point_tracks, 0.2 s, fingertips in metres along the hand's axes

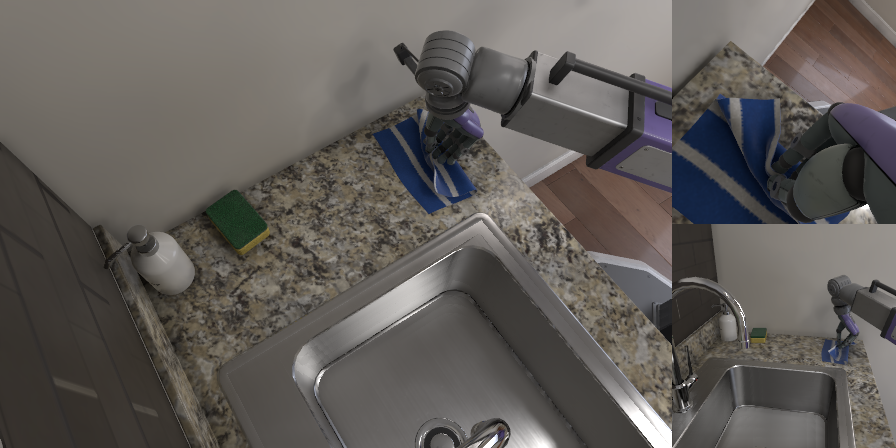R 164 -131 900, -31 58 76, 82 -24 52, 0, tips 17 48 121, 21 61 122, 3 51 124, -13 51 120, -28 53 107. Camera 1709, -4 -43 -90
0: (465.7, 92.7, 0.809)
1: (426.6, 147.2, 0.894)
2: (435.1, 145.3, 0.905)
3 thumb: (0.017, 0.048, 0.121)
4 index: (0.021, 0.061, 0.122)
5 middle: (0.003, 0.051, 0.124)
6 ring: (-0.013, 0.051, 0.120)
7 little: (-0.028, 0.053, 0.107)

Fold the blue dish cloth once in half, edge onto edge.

0: (463.7, 94.2, 0.810)
1: (425.0, 148.5, 0.895)
2: (433.5, 146.6, 0.906)
3 thumb: (0.018, 0.063, 0.113)
4 index: (0.021, 0.054, 0.121)
5 middle: (0.005, 0.043, 0.120)
